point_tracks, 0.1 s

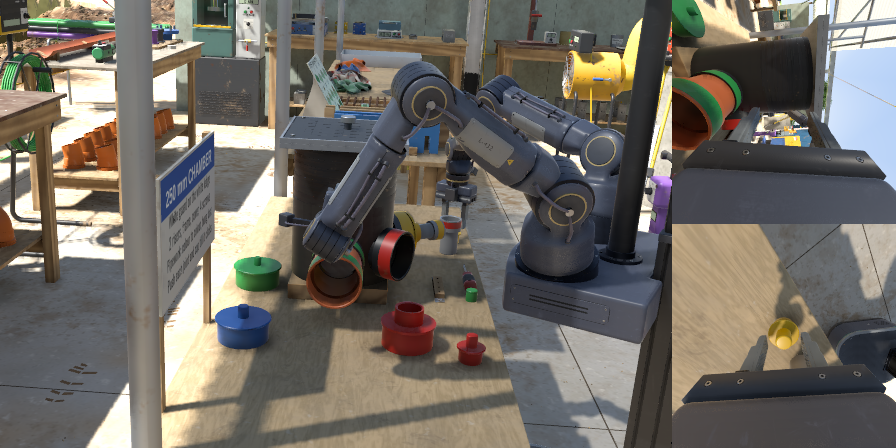R 350 -3 2376, -3 95 30, 83 19 -52, 47. L 2 -38 1663, 8 -29 95, 21 -93 -30, 69. Base. Camera 1420, 4 -95 -30
0: (456.1, 182.7, 2.340)
1: (442.7, 219.7, 2.393)
2: (463.3, 224.1, 2.358)
10: (330.8, 221.6, 1.549)
11: (340.5, 184.5, 1.649)
12: (331.2, 224.7, 1.677)
base: (0.000, 0.000, 0.000)

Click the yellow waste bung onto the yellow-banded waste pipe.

0: (455.9, 187.2, 2.344)
1: (442.4, 223.9, 2.398)
2: (462.9, 228.4, 2.363)
10: (330.7, 221.8, 1.549)
11: (340.4, 184.6, 1.649)
12: (331.1, 224.8, 1.677)
